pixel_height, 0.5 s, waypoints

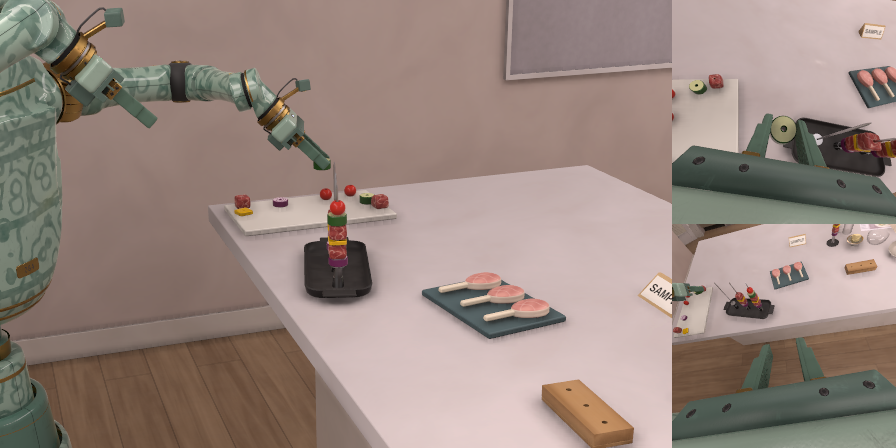R -293 343 1559, 66 70 27, 38 -1 -92, 34. L -34 555 2088, 71 70 2, 3 0 -100, 32. Base. Camera 734, 0 32 95, 100 1 0

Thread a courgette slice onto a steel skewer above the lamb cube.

R143115391501500500500 L314147232500500500498 B500500500
